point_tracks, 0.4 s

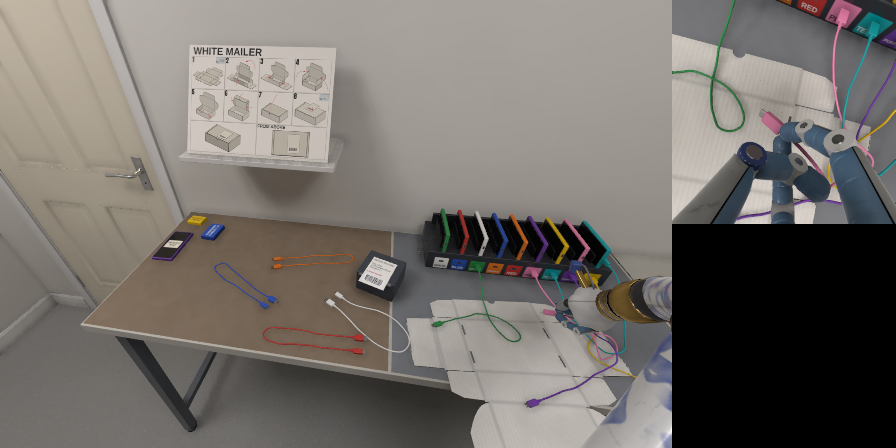R 546 217 737, 1 37 93, 95 29 -13, 11, tips 0 27 101, 6 1 143, -8 2 143. Base. Camera 722, 0 -80 -60
0: (597.5, 306.4, 0.625)
1: (551.8, 309.8, 0.739)
2: (565.2, 314.0, 0.735)
3: (0.000, 0.027, 0.101)
4: (0.006, 0.001, 0.143)
5: (-0.008, 0.002, 0.143)
base: (0.000, 0.000, 0.000)

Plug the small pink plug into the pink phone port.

0: (591.9, 304.2, 0.642)
1: (562.0, 300.4, 0.758)
2: (571.1, 303.5, 0.752)
3: (0.000, 0.028, 0.101)
4: (-0.003, 0.000, 0.138)
5: (-0.001, 0.002, 0.140)
